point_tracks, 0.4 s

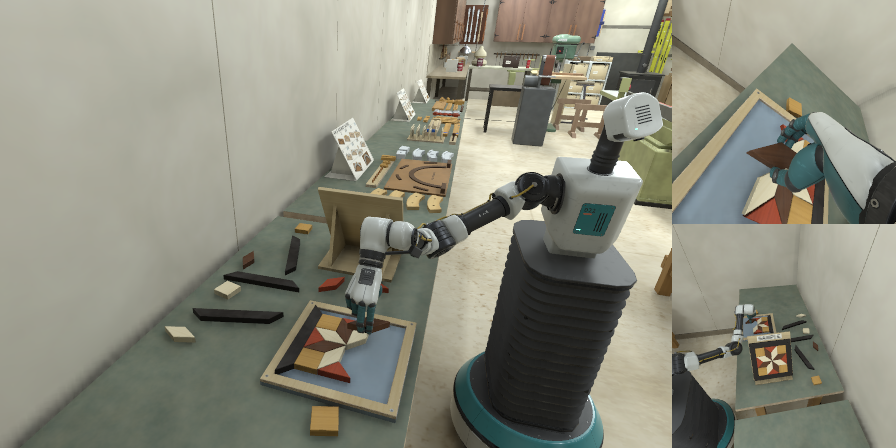R 80 241 980, -1 90 44, -31 41 -86, 36, tips 15 21 124, 24 72 125, 6 72 126, -10 43 56, -22 41 51. Base. Camera 745, 1 -90 -43
0: (370.0, 280.1, 0.928)
1: (370.1, 314.1, 1.004)
2: (364.6, 328.2, 0.956)
3: (0.015, 0.021, 0.124)
4: (0.024, 0.072, 0.125)
5: (0.006, 0.072, 0.126)
6: (-0.010, 0.043, 0.056)
7: (-0.022, 0.041, 0.051)
base: (0.000, 0.000, 0.000)

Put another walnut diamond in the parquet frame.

0: (369.8, 295.1, 0.944)
1: (369.1, 329.3, 1.014)
2: (365.2, 340.0, 0.979)
3: (0.015, 0.035, 0.122)
4: (0.024, 0.067, 0.124)
5: (0.006, 0.064, 0.123)
6: (-0.010, 0.044, 0.055)
7: (-0.021, 0.041, 0.052)
base: (0.000, 0.000, 0.001)
